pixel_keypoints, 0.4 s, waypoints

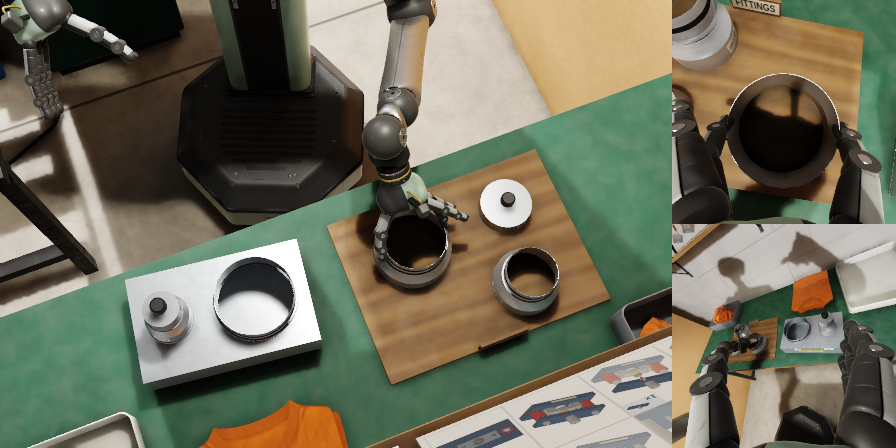R -370 -214 1291, 56 80 24, -83 51 21, 126, tips 0 -75 145, 23 74 147, 0 74 147, -23 74 147. L 146 25 1640, 27 75 60, -89 44 -15, 116, tips 0 68 147, 23 -100 132, 0 -66 148, -23 -97 134. Base. Camera 1642, -1 -33 -94

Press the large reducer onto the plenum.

R201183500 L562442493548537494604495493t500461503i500510507m500562494r500506504 B500500500
